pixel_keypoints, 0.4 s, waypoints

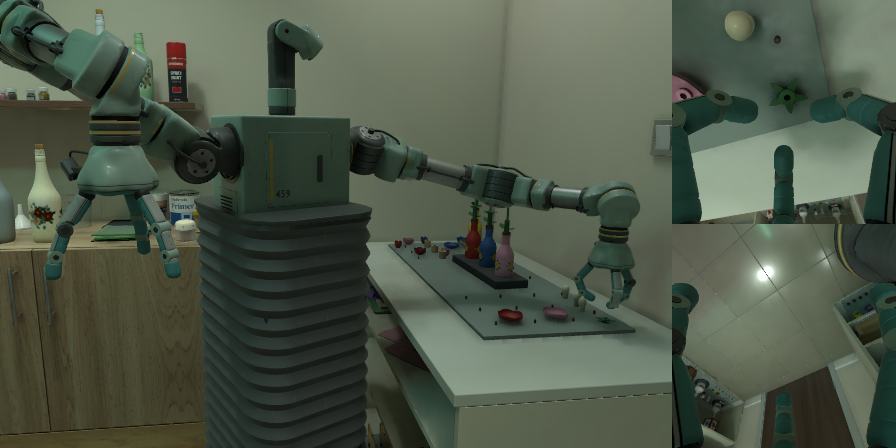R -275 47 665, -1 98 19, 83 -10 55, 142, tips 0 -82 147, 71 41 147, -71 41 147. L 623 184 1176, -1 98 19, 95 -5 31, 47, tips 0 31 133, 27 -16 133, -27 -16 133. Base. Camera 451, 1 -98 -19

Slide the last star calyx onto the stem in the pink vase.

R283415500220566500351540500 L770570508775642507754646509t500500500i500500500m500500500 B500500500
